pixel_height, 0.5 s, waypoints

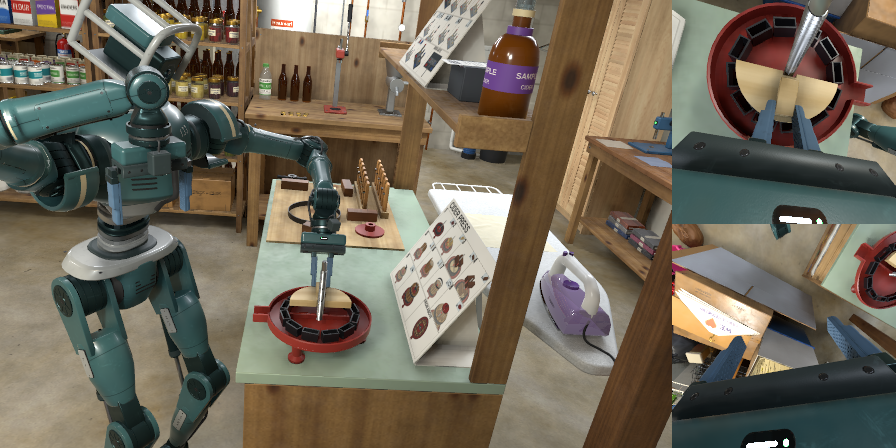R -283 389 866, 0 100 0, 75 0 67, 110. L 26 682 1166, 2 82 -57, -100 0 -4, 23. Base. Camera 798, 4 41 91, 100 -9 0

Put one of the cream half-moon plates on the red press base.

R151209409 L320284109501500501477
